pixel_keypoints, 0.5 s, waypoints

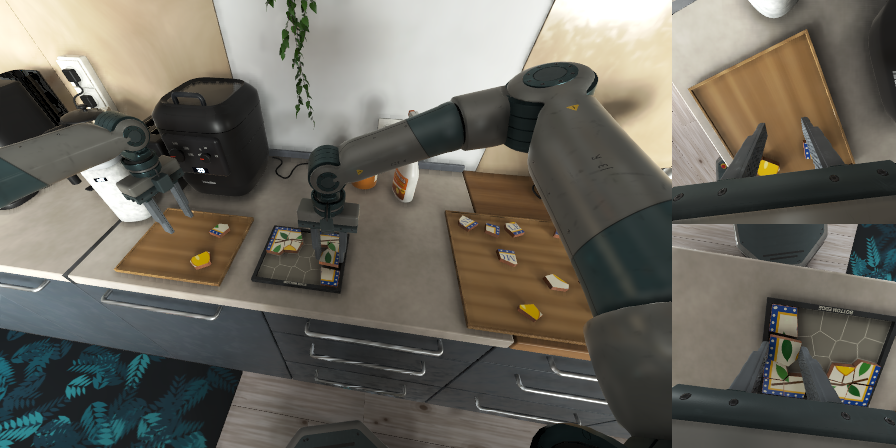R -15 79 667, 0 69 72, -99 -11 11, 48. L -434 -10 719, 0 69 72, 42 -66 63, 56. Base. Head -6 46. Camera 586, 0 -69 -72

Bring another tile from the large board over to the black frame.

R494504525505553523484549521 L321442500 B500500500 E501500
